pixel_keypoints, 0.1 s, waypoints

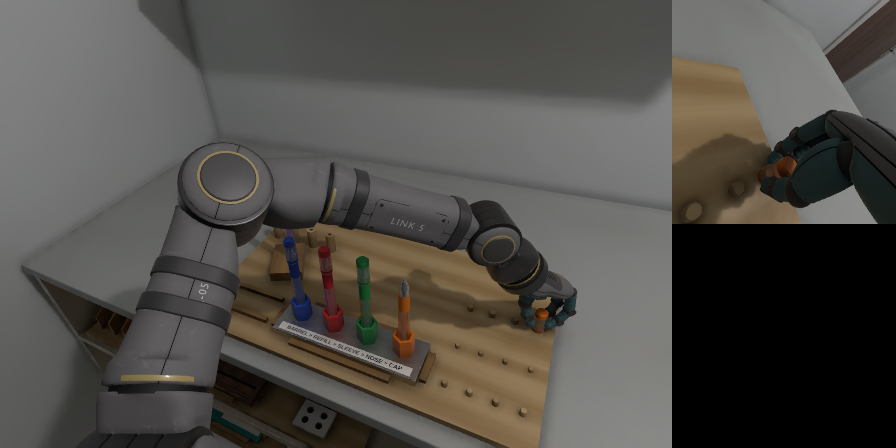R 306 144 639, 9 80 59, 100 -10 -2, 12, tips 13 26 104, 20 50 106, 6 51 105. Base. Camera 1354, -9 -80 -59

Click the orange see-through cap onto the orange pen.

R719548495695639496708637496t501512497i499494498m500496498 B500501500
